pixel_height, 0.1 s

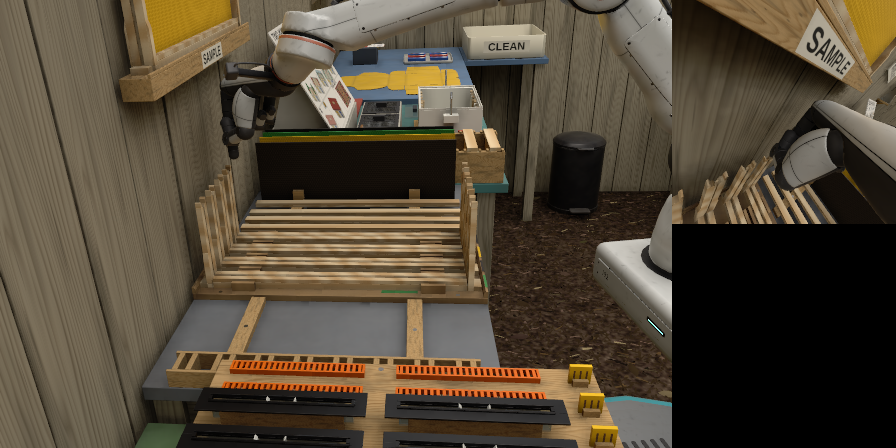R -204 344 1086, -27 95 13, -51 -26 82, 0, tips 43 74 116, 25 64 175, 8 62 106, -14 57 94, -32 55 84. Base. Camera 537, -2 42 91, 100 5 0

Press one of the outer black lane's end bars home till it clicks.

R227159174500500500500t492490499i496502501m500500501r500500500l500500500 B500500500
